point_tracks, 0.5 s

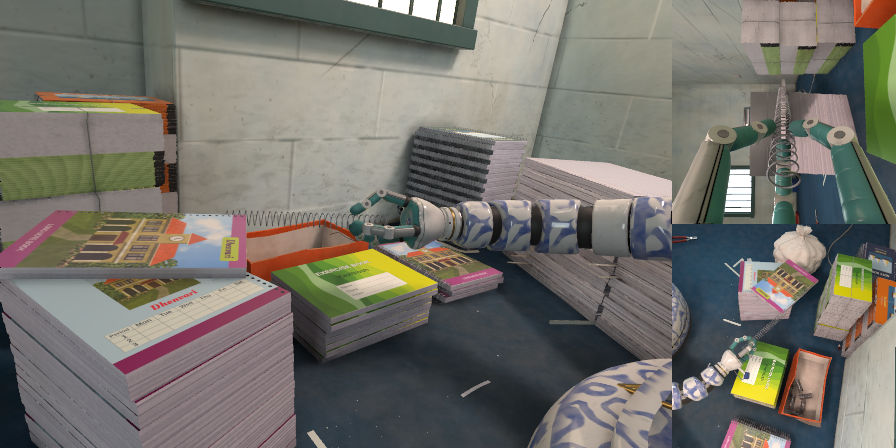R 38 -3 746, -98 -2 -20, 1 98 -18, 18, tips 0 -19 145, 14 8 144, -15 8 145. Camera 480, 9 -94 -33
0: (423.0, 222.5, 0.770)
1: (356.7, 210.0, 0.749)
2: (357.2, 232.1, 0.743)
3: (0.000, -0.019, 0.145)
4: (0.014, 0.008, 0.144)
5: (-0.015, 0.008, 0.145)

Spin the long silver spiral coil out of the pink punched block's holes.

0: (423.5, 222.2, 0.771)
1: (359.3, 216.6, 0.737)
2: (356.2, 224.4, 0.756)
3: (0.000, -0.008, 0.141)
4: (0.005, 0.001, 0.139)
5: (-0.003, 0.002, 0.139)
